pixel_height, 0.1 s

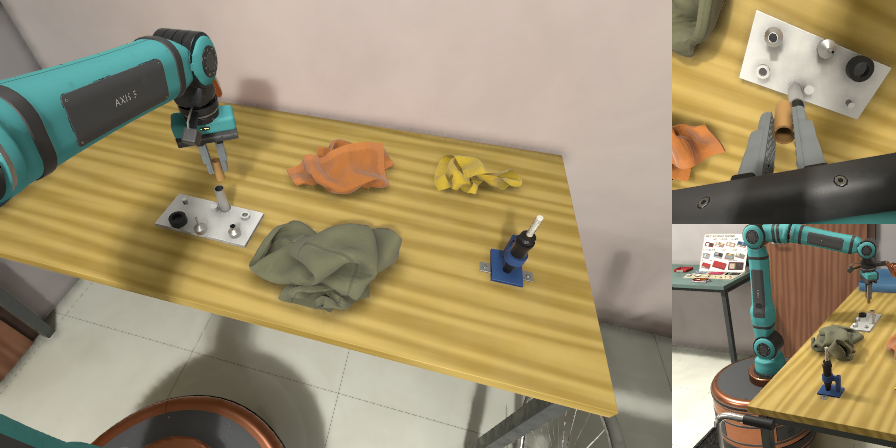R -244 496 593, 0 100 0, -96 0 -30, 17. Base. Camera 653, 0 75 66, 100 -1 0

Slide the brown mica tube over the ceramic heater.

R244164174500500499497 B500500500
